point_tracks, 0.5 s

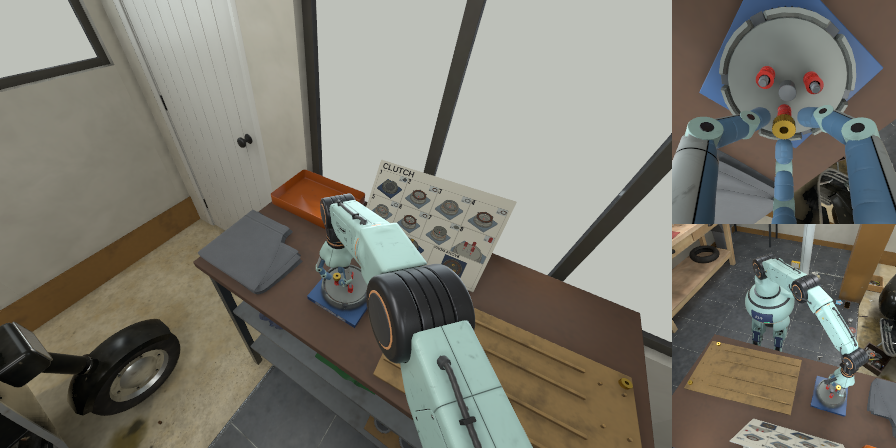R 3 150 830, -1 71 70, -45 62 -64, 30, tips 0 -23 146, 20 12 146, -20 12 147. Base. Camera 776, 0 -72 -70
0: (336.8, 247.4, 0.746)
1: (339.9, 268.0, 0.846)
2: (332.2, 280.8, 0.814)
3: (0.000, -0.023, 0.146)
4: (0.020, 0.012, 0.146)
5: (-0.020, 0.012, 0.147)
base: (0.000, 0.000, 0.000)

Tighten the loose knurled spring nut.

0: (336.9, 248.3, 0.749)
1: (335.7, 270.0, 0.846)
2: (336.6, 280.2, 0.820)
3: (0.000, -0.017, 0.147)
4: (0.013, 0.008, 0.146)
5: (-0.014, 0.008, 0.147)
